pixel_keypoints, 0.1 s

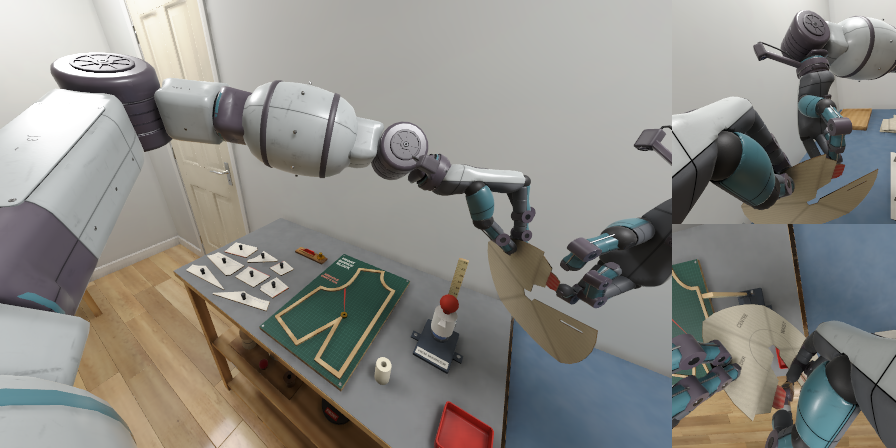R 327 84 343, -91 41 7, 38 74 55, 25, tips 24 27 134, 25 89 135, 8 54 92. L 305 30 407, 42 90 9, -91 42 5, 0, tips 20 -48 153, 26 -63 155, 5 -65 153. Base. Camera 649, 0 -88 -48

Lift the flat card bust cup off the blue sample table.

R810532498730566495725597502t500500500i500500500m500500500 L651429500670529500683520500t504480492i502517493m501504497 B500500500
